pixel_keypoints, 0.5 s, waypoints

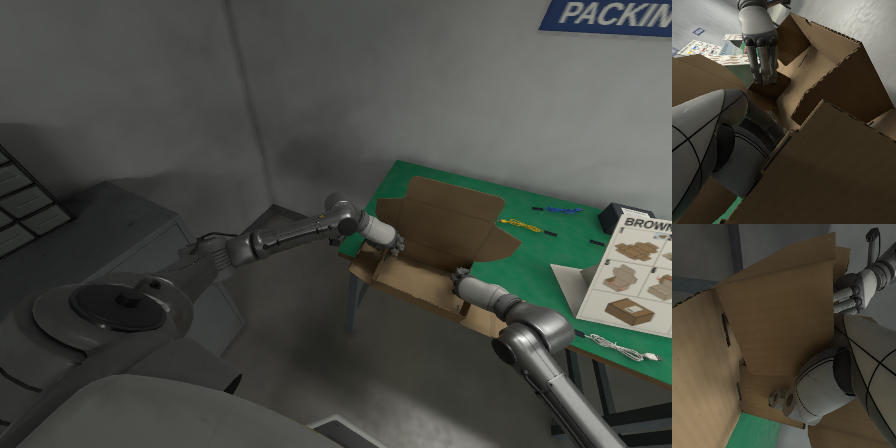R 374 164 712, 30 -17 94, -92 -29 25, 0, tips 17 40 134, 25 53 135, 7 53 135, -10 52 131. L 160 83 782, 29 43 85, -88 -22 42, 28, tips 15 -28 134, 25 -73 135, 6 -71 135, -11 -70 132. Base. Head 27 45. Camera 1471, 0 -71 -70

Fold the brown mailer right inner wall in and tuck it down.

R634609507628583506621581506t496533484i493475486m500497499r499495498 L545521500544535501553540510t502492500i500509500m500510500r500512500
